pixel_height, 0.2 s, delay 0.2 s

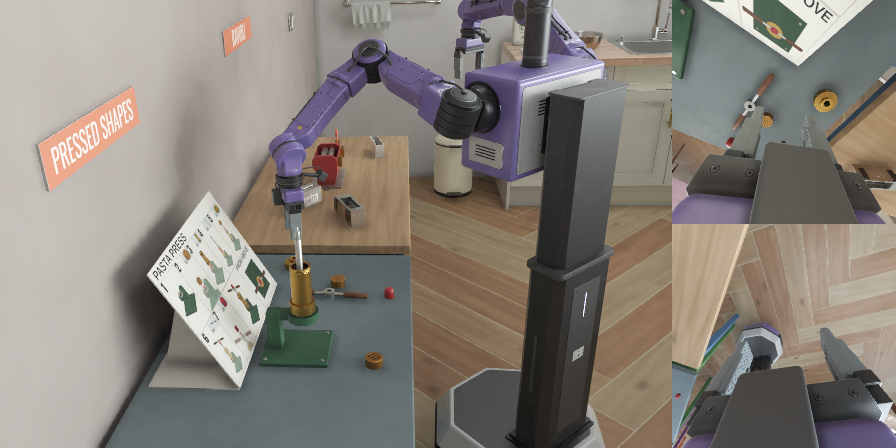R 449 495 2322, 0 100 0, 81 0 59, 94. L -139 706 1518, 0 100 -1, -27 1 96, 54. Base. Camera 873, -2 42 91, 100 4 0

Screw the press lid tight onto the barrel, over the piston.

R468072377 L292239095501473501500 B500500500
